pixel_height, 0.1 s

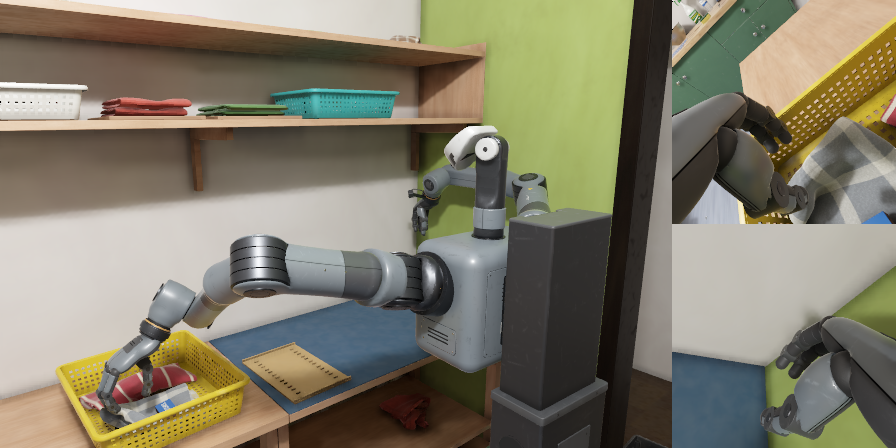R 311 388 1759, 0 100 0, -14 0 99, 45, tips 17 16 124, 26 78 124, 6 78 125, -15 78 121. L -449 556 928, 0 100 -1, 78 0 62, 50, tips 17 -13 123, 27 -80 125, 6 -80 125, -16 -80 121. Base. Camera 663, 0 20 98, 100 2 0

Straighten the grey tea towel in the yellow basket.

R420229275t500500500i501501500m500500500r500500500 L126389122500506500500t500501500i501500500m500500500r500500500 B500500500
